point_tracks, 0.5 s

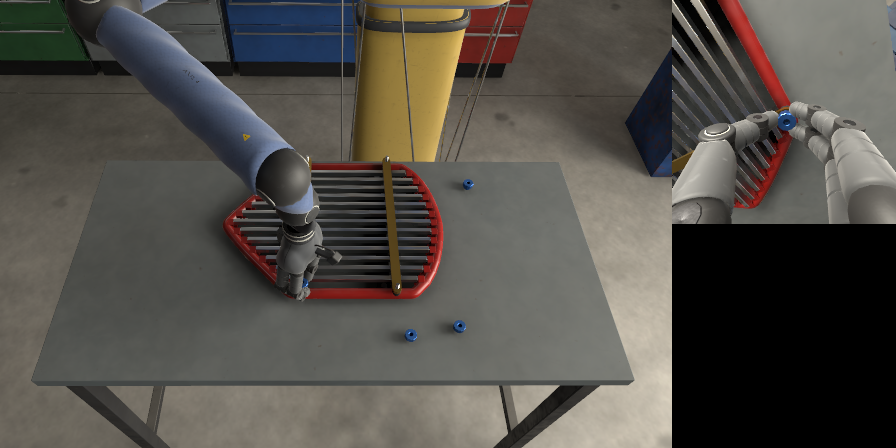R -70 120 1101, -1 59 81, -50 70 -51, 12, tips 0 -18 176, 15 16 178, -15 17 178. Base. Camera 1881, 1 -59 -81
0: (299.6, 248.5, 1.004)
1: (306.2, 273.9, 1.109)
2: (298.0, 285.3, 1.092)
3: (0.000, -0.018, 0.176)
4: (0.015, 0.016, 0.178)
5: (-0.015, 0.017, 0.178)
base: (0.000, 0.000, 0.000)

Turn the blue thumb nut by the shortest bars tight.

0: (298.9, 247.6, 1.003)
1: (303.1, 270.5, 1.111)
2: (299.2, 287.0, 1.088)
3: (0.000, -0.022, 0.175)
4: (0.015, 0.020, 0.177)
5: (-0.015, 0.021, 0.177)
